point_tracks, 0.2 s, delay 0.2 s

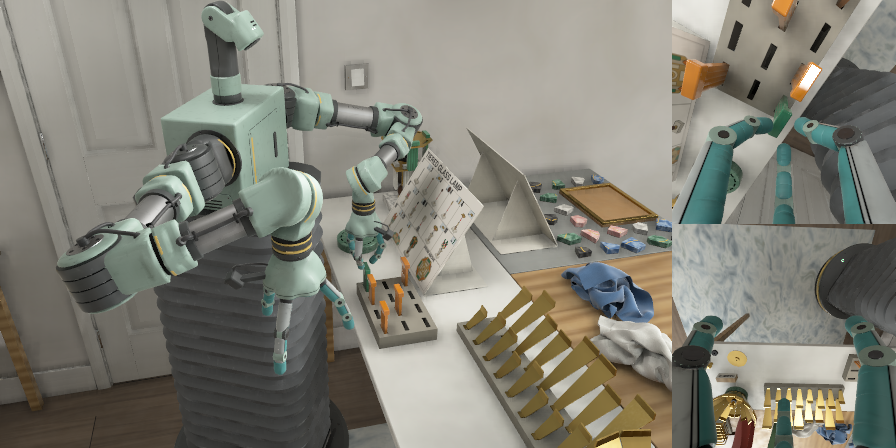R -59 170 926, 3 87 49, 28 -47 83, 142, tips 0 -82 147, 71 41 147, -71 41 147. L 74 96 1552, 2 87 49, -32 47 -82, 30, tips 0 22 147, 20 -12 147, -20 -12 146. Base. Camera 969, -3 -87 -49
0: (293.0, 266.7, 0.867)
1: (279.2, 363.9, 0.858)
2: (313.7, 299.9, 0.993)
3: (0.000, -0.082, 0.147)
4: (0.071, 0.041, 0.147)
5: (-0.071, 0.041, 0.147)
10: (362.6, 219.6, 1.493)
11: (360.0, 263.8, 1.531)
12: (365.2, 254.1, 1.572)
13: (0.000, 0.022, 0.147)
14: (0.020, -0.012, 0.147)
15: (-0.020, -0.012, 0.146)
base: (0.000, 0.000, 0.000)

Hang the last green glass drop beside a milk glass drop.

0: (292.9, 266.7, 0.867)
1: (279.2, 363.9, 0.858)
2: (313.7, 299.9, 0.993)
10: (362.9, 227.4, 1.505)
11: (361.1, 269.7, 1.548)
12: (364.9, 262.6, 1.578)
13: (0.000, 0.017, 0.147)
14: (0.016, -0.010, 0.147)
15: (-0.013, -0.007, 0.147)
